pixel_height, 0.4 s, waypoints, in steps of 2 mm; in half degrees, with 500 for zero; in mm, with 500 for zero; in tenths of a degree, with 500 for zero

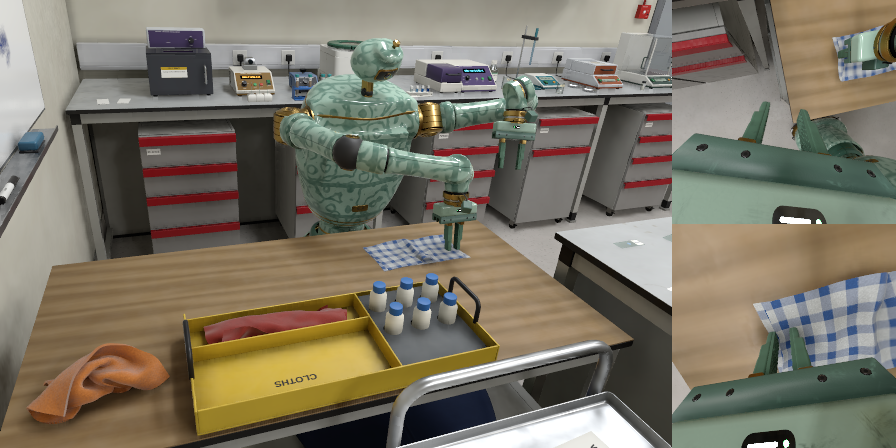R 354 647 1206, 5 99 -16, -95 0 -32, 17. L 528 461 1369, -4 94 -34, -100 -1 8, 39. Base. Camera 1462, 2 44 90, 100 -5 0

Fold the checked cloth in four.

R450246406500500500493 L509164500 B500500500
